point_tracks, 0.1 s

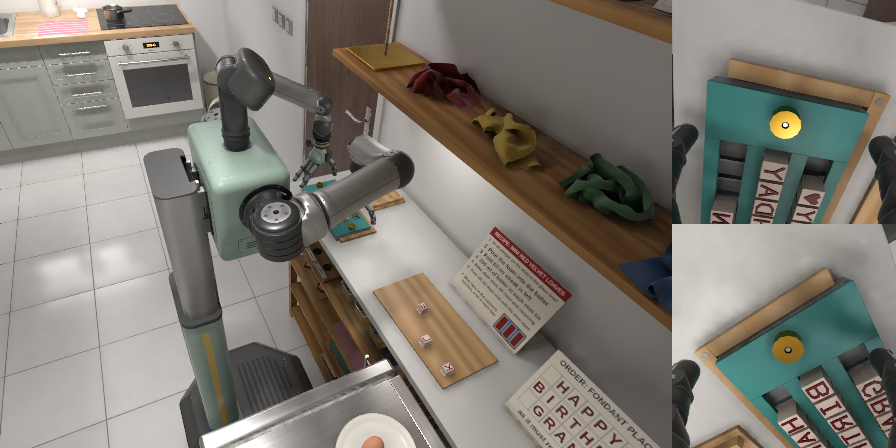R 64 -17 1559, -7 74 67, -100 -8 -2, 123, tips 0 -72 145, 23 102 129, 0 69 147, -23 103 129. L -65 -189 1743, -7 75 65, 83 -33 46, 124, tips 0 72 145, 23 -102 129, 0 -70 147, -23 -99 133. Base. Camera 1104, 6 -75 -66
0: (356.2, 192.0, 1.479)
1: (372.5, 219.8, 1.561)
2: (333.0, 216.7, 1.558)
3: (0.000, -0.072, 0.145)
4: (0.023, 0.102, 0.129)
5: (0.000, 0.069, 0.147)
6: (-0.023, 0.103, 0.129)
10: (320.2, 150.7, 1.665)
11: (333.6, 171.5, 1.777)
12: (303.5, 181.3, 1.710)
13: (0.000, 0.072, 0.145)
14: (0.023, -0.102, 0.129)
15: (0.000, -0.070, 0.147)
16: (-0.023, -0.099, 0.133)
base: (0.000, 0.000, 0.000)

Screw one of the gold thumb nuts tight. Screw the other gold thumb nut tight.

0: (355.7, 192.1, 1.480)
1: (368.5, 216.4, 1.575)
2: (335.6, 220.4, 1.545)
3: (0.000, -0.062, 0.145)
4: (0.023, 0.103, 0.129)
5: (0.000, 0.058, 0.147)
6: (-0.023, 0.102, 0.129)
10: (320.1, 150.8, 1.665)
11: (332.0, 172.4, 1.771)
12: (305.1, 180.5, 1.715)
13: (0.000, 0.061, 0.145)
14: (0.023, -0.103, 0.129)
15: (0.000, -0.060, 0.147)
16: (-0.023, -0.102, 0.129)
